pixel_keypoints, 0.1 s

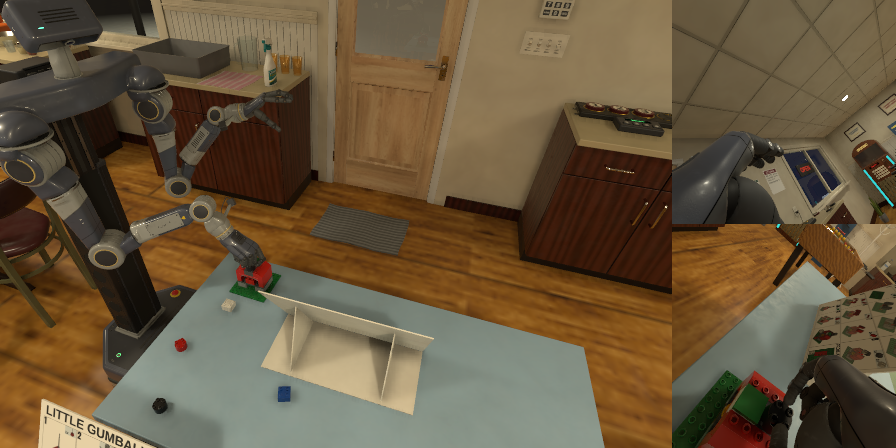R -276 132 1203, -2 79 62, 95 20 -23, 12, tips 18 28 106, 18 65 108, 6 45 63, -10 43 56, -22 41 51. L -183 -380 1308, 91 36 19, -40 70 59, 96, tips 15 12 123, 21 -106 124, 4 -106 125, -13 -107 122, -28 -104 102. Base. Camera 955, 3 -79 -61

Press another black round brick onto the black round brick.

R408513493t500500500i499501500m500499507r500497504l500499503 L414314500 B500500500
